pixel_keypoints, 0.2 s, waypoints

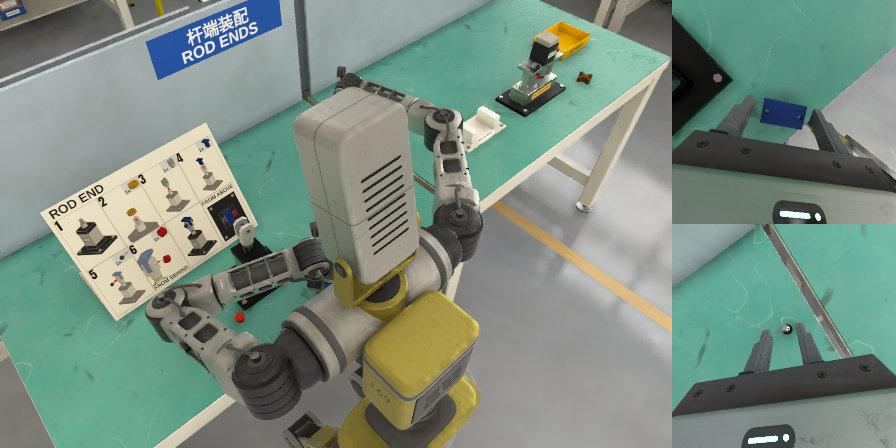R 0 -305 1570, -17 19 97, 93 -29 22, 34. L -27 130 1261, 10 32 94, 97 16 -16, 78. Base. Camera 1100, -2 -65 -76

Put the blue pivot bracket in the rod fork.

R507318500 L481563500502586502472578498 B500500500
